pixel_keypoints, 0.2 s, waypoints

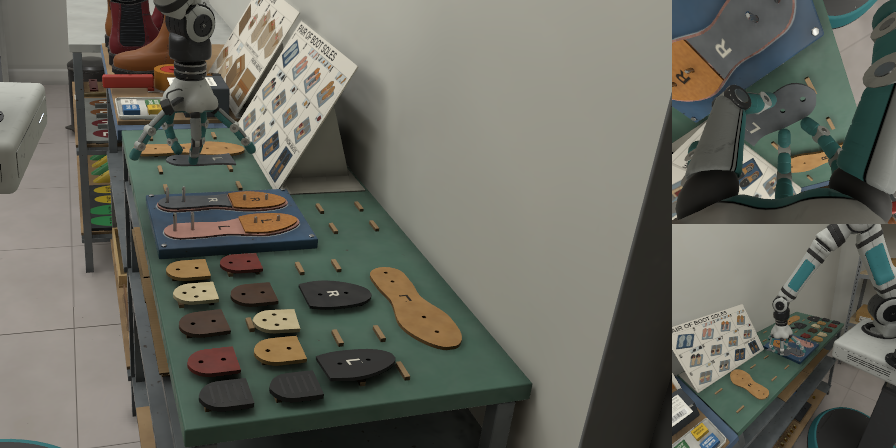R -283 -140 1557, -8 90 42, -35 -42 84, 44, tips 0 -28 147, 110 -36 130, 17 26 146, -18 25 147, -112 -37 129. Base. Camera 641, 8 -90 -42

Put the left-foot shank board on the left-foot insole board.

R355309466359408470352394463t500506498i502499499m498495498r502495498l500500500 B500499500
